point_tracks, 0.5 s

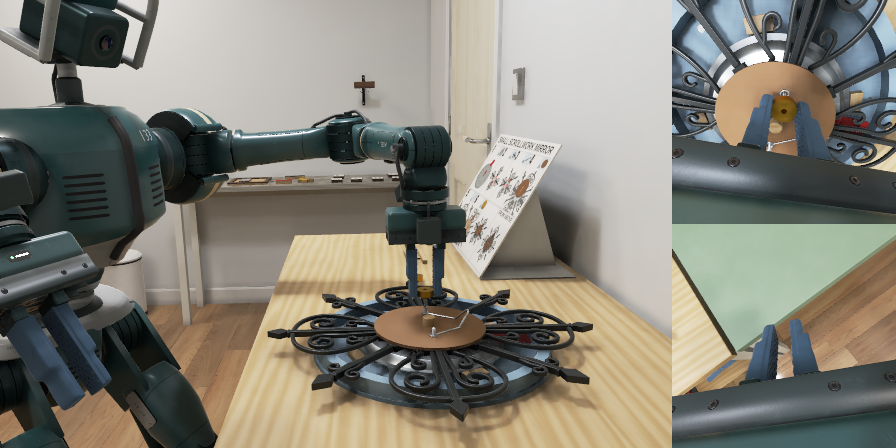R -198 123 435, 60 79 -12, -44 20 -88, 15. L 133 95 843, 4 98 20, 100 -4 0, 25. Base. Camera 1148, -3 -98 -20
0: (-2.7, 258.2, 0.450)
1: (97.6, 372.2, 0.450)
2: (59.9, 392.3, 0.420)
10: (423.8, 207.8, 0.819)
11: (438.9, 286.1, 0.843)
12: (409.2, 287.1, 0.843)
base: (0.000, 0.000, 0.000)

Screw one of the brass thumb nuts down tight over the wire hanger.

0: (-2.9, 257.9, 0.449)
1: (97.5, 371.9, 0.450)
2: (59.8, 392.0, 0.420)
10: (423.9, 216.4, 0.822)
11: (431.0, 294.4, 0.846)
12: (417.4, 295.0, 0.846)
